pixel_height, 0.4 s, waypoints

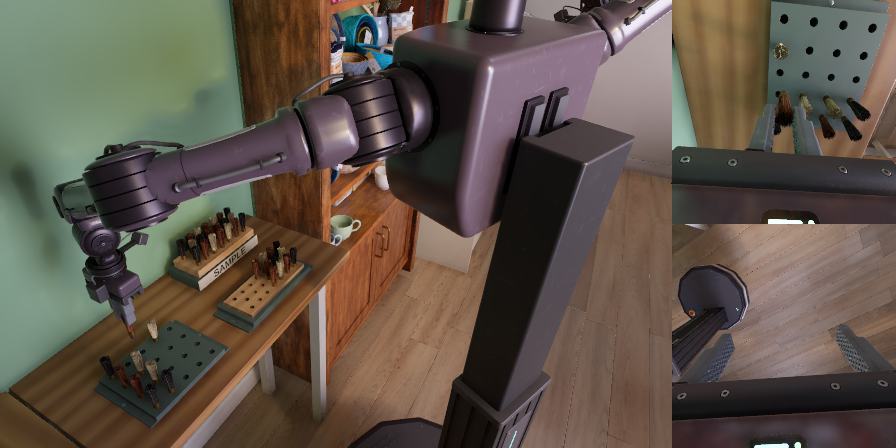R 609 348 1155, 0 100 0, 79 0 61, 110. L -433 691 673, -1 100 0, 87 1 -50, 18. Base. Camera 839, 0 56 83, 100 -1 0

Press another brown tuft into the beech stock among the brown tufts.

R574082491500500500500 L167289160500500500482 B500500500
